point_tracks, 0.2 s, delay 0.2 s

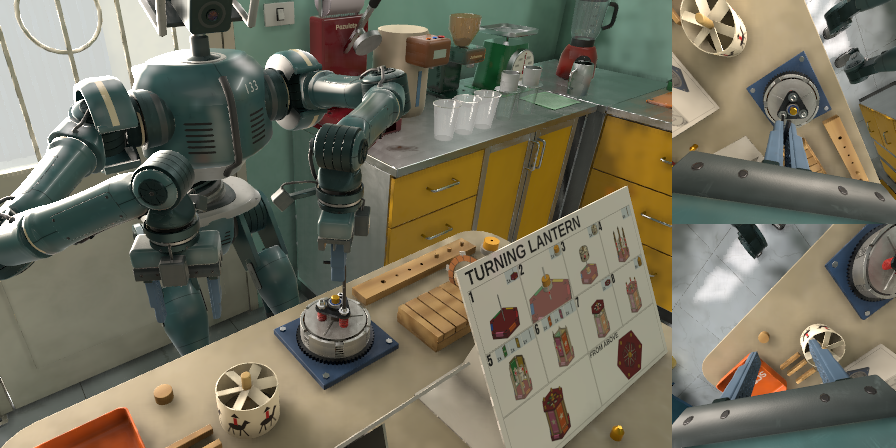R -213 125 729, 0 86 51, 99 -6 10, 68. L 4 74 799, -1 86 51, 14 -50 85, 5. Base. Camera 1456, 1 -86 -51
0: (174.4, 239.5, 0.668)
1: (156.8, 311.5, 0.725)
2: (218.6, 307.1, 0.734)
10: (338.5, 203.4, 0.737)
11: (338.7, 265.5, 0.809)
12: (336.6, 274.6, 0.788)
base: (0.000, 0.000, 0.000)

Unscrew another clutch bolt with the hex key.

0: (174.6, 239.2, 0.668)
1: (157.0, 311.3, 0.725)
2: (218.8, 306.8, 0.734)
10: (340.9, 205.7, 0.731)
11: (335.7, 269.7, 0.799)
12: (344.6, 275.2, 0.787)
